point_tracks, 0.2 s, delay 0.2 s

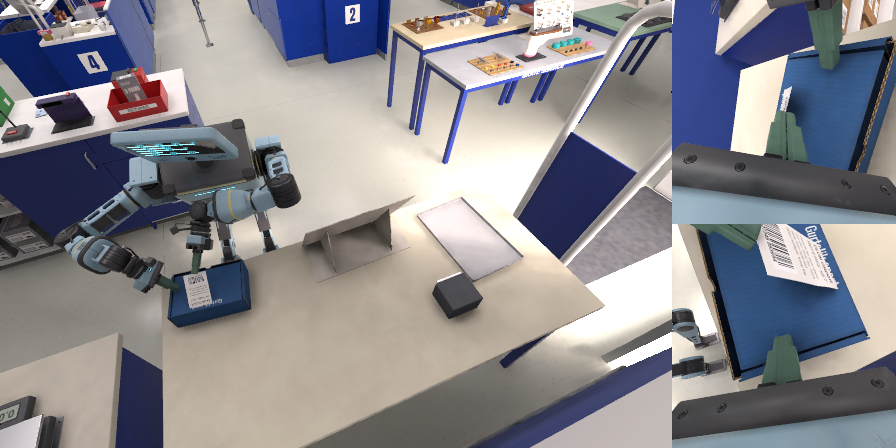R -580 227 1113, 63 55 55, 12 63 -77, 0. L -492 163 1082, -9 99 -11, -10 10 99, 0. Base. Camera 1065, -5 -64 -76
0: (141.3, 270.6, 1.047)
1: (174.5, 284.1, 1.120)
2: (172.9, 288.4, 1.105)
10: (198.9, 235.4, 1.095)
11: (195.2, 269.4, 1.092)
12: (193.2, 269.7, 1.072)
base: (0.000, 0.000, 0.000)

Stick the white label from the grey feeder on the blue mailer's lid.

0: (142.4, 271.4, 1.051)
1: (175.3, 284.6, 1.125)
2: (173.8, 289.0, 1.110)
10: (204.0, 238.5, 1.142)
11: (200.4, 271.1, 1.139)
12: (198.6, 271.4, 1.119)
